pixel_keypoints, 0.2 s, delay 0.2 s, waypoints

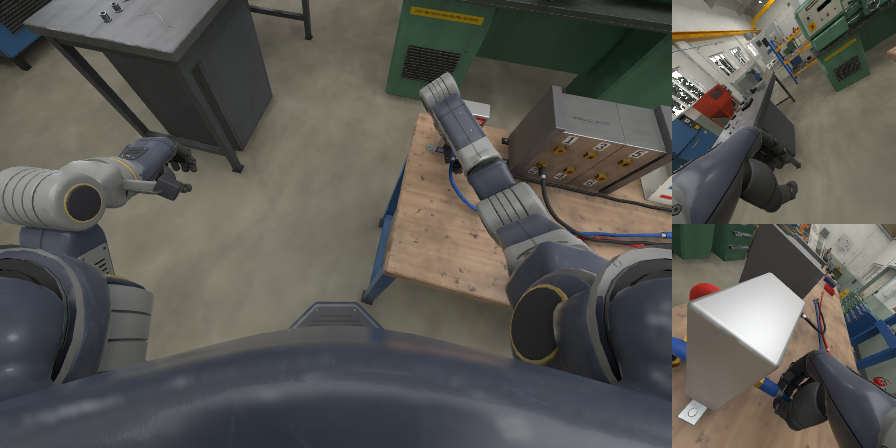R 340 -185 740, -1 41 91, 96 26 -11, 8, tips 16 37 123, 21 60 124, 4 60 125, -13 60 122, -28 58 109. L -298 -95 506, 1 21 98, 0 98 -21, 25, tips 15 -27 124, 21 -67 125, 5 -67 125, -12 -68 121, -27 -70 109. Base. Head 0 66. Camera 1521, 0 -41 -91

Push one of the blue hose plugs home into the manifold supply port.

R634354499611398499618401500t502516494i500490497m500497498r500497499l500500500 L307383499350442501353415498t500500500i500500500m500500500r500500500l500501501 B500500500 E500500
